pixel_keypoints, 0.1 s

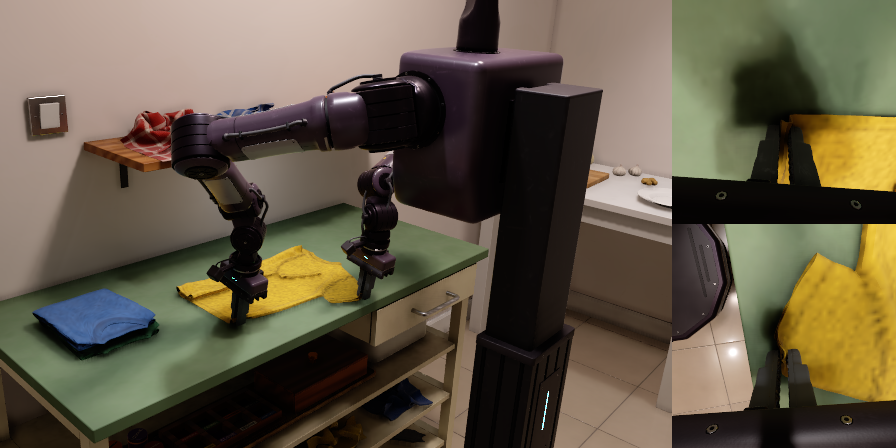R 68 167 1650, -16 89 43, -72 -41 57, 7. L -215 206 1501, -16 89 43, -71 -41 57, 8. Base. Camera 1492, 4 -94 -33

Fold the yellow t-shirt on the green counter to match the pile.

R534536502528603504522598501 L407568503397634502403641504 B500500500
